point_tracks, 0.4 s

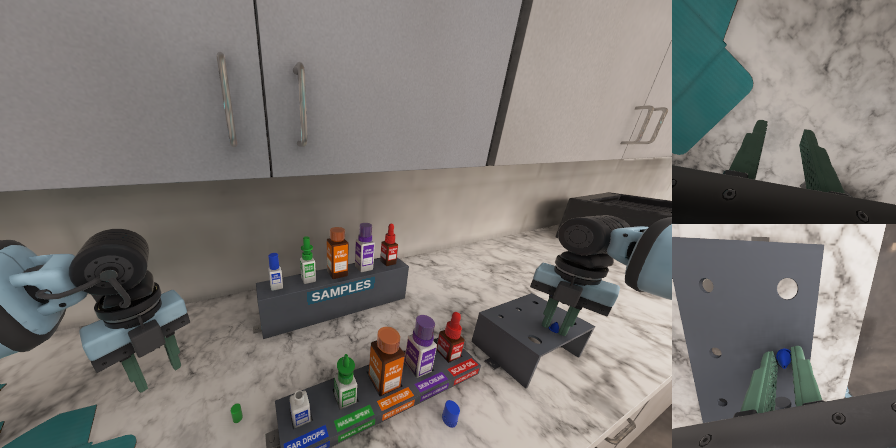R 470 216 480, 0 94 34, 60 27 -75, 16. L -293 243 370, 0 94 35, 62 -27 73, 35. Base. Camera 474, 0 -94 -34
0: (574.7, 275.5, 0.439)
1: (543.4, 318.8, 0.493)
2: (566.2, 329.2, 0.466)
10: (134.6, 312.0, 0.328)
11: (176.6, 357.9, 0.390)
12: (136.0, 383.3, 0.350)
base: (0.000, 0.000, 0.000)

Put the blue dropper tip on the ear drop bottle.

0: (575.3, 272.9, 0.437)
1: (548.8, 318.9, 0.485)
2: (561.4, 324.5, 0.470)
10: (134.5, 312.0, 0.328)
11: (176.6, 358.0, 0.390)
12: (136.0, 383.4, 0.350)
